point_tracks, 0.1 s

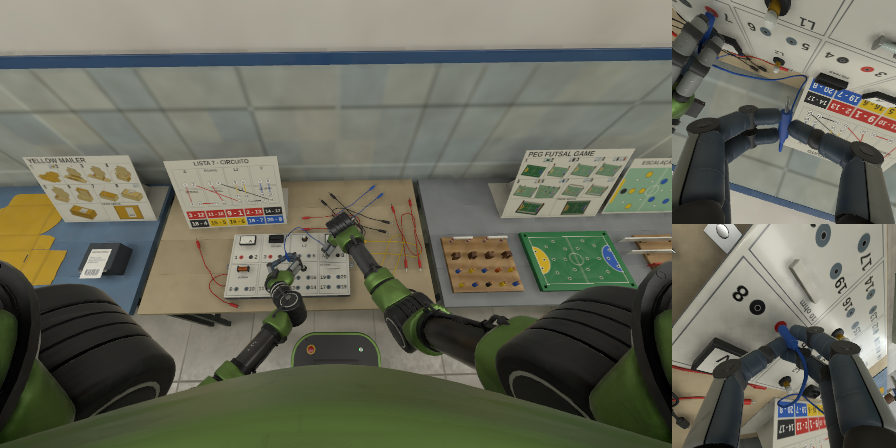R -30 104 1008, -37 59 72, -51 52 -68, 0, tips 0 -4 142, 12 15 148, -12 1 143. L -169 113 916, 10 -59 80, -97 13 21, 6, tips 0 12 129, 12 -11 130, -12 -11 130. Base. Head 0 62. Camera 1004, 0 -47 -88
0: (338.9, 232.3, 0.922)
1: (328.6, 248.1, 1.015)
2: (325.9, 251.1, 1.002)
3: (0.000, -0.004, 0.142)
4: (0.012, 0.015, 0.148)
5: (-0.012, 0.001, 0.143)
10: (278.0, 281.2, 0.820)
11: (283.8, 255.3, 0.918)
12: (290.7, 254.5, 0.913)
13: (0.000, 0.012, 0.129)
14: (0.012, -0.011, 0.130)
15: (-0.012, -0.011, 0.130)
base: (0.000, 0.000, 0.000)
head: (0.000, 1.082)

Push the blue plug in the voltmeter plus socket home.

0: (338.8, 233.3, 0.928)
1: (328.6, 248.9, 1.021)
2: (325.9, 251.9, 1.008)
3: (0.000, 0.015, 0.130)
4: (0.012, -0.013, 0.134)
5: (-0.012, -0.011, 0.136)
10: (278.0, 281.1, 0.820)
11: (284.6, 255.1, 0.918)
12: (289.8, 254.6, 0.913)
13: (0.000, 0.008, 0.125)
14: (0.012, -0.007, 0.128)
15: (-0.012, -0.007, 0.128)
